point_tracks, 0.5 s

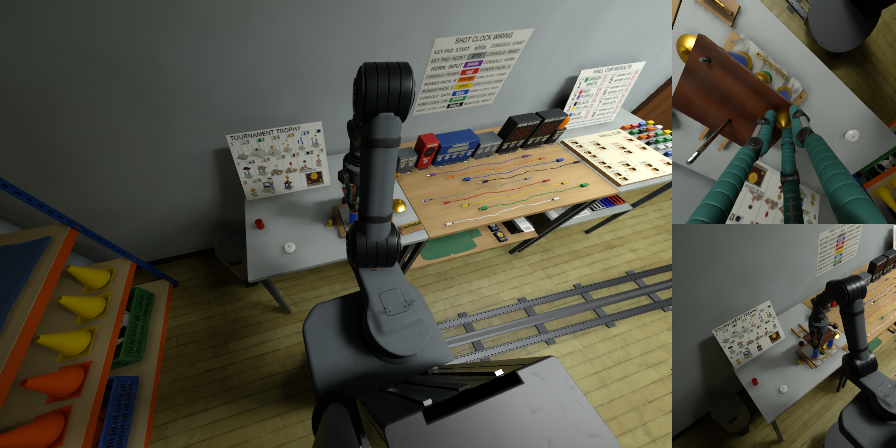R 71 -86 851, 0 56 83, 10 83 -55, 26. Base. Head -17 56. Camera 1612, 0 -56 -83
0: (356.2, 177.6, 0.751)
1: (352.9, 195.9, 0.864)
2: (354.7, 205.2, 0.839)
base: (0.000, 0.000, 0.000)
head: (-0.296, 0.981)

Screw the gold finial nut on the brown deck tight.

0: (356.2, 177.6, 0.751)
1: (355.3, 197.0, 0.861)
2: (352.2, 203.9, 0.842)
